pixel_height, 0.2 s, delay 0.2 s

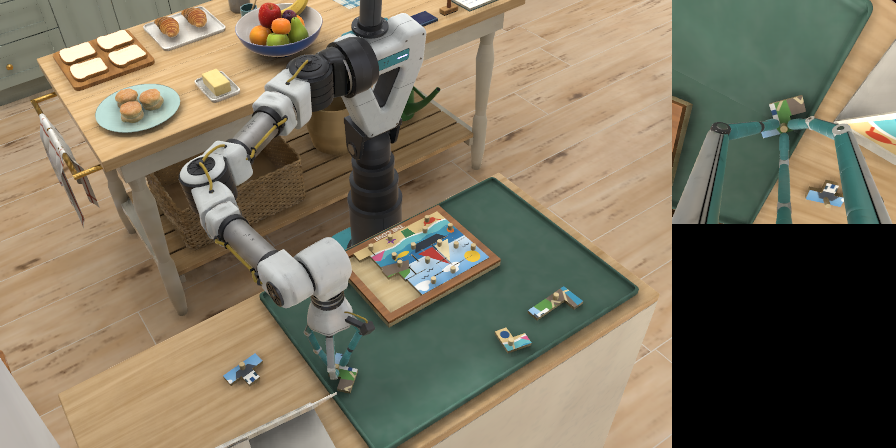R -84 1162 817, 0 100 0, -89 0 -46, 15, tips 0 -15 198, 11 7 198, -12 7 198. Base. Camera 1193, -5 69 72, 100 7 0

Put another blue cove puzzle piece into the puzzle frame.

R335366025500500500494t500503501i497498501m503498501 B500500500
